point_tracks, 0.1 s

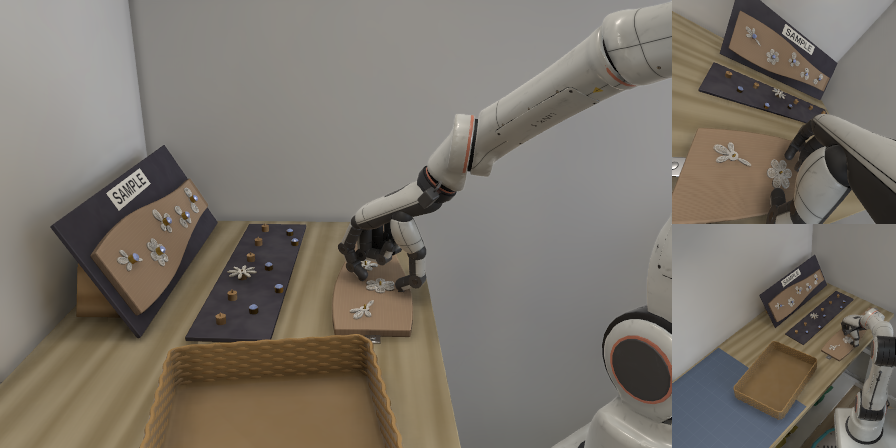R 78 101 1047, -1 93 36, -83 -20 51, 34, tips 21 28 161, 22 105 163, 9 62 105, -14 57 94, -30 55 85. Base. Camera 482, -1 -94 -35
0: (382.8, 216.6, 1.003)
1: (394.2, 285.7, 1.033)
2: (367.0, 277.8, 1.061)
3: (0.021, 0.028, 0.161)
4: (0.022, 0.105, 0.163)
5: (0.009, 0.062, 0.105)
6: (-0.014, 0.057, 0.094)
7: (-0.030, 0.055, 0.085)
base: (0.000, 0.000, 0.000)

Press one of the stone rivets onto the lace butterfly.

0: (383.1, 211.2, 1.000)
1: (394.4, 280.6, 1.030)
2: (367.7, 273.0, 1.057)
3: (0.022, 0.031, 0.157)
4: (0.022, 0.105, 0.164)
5: (0.009, 0.062, 0.104)
7: (-0.029, 0.055, 0.084)
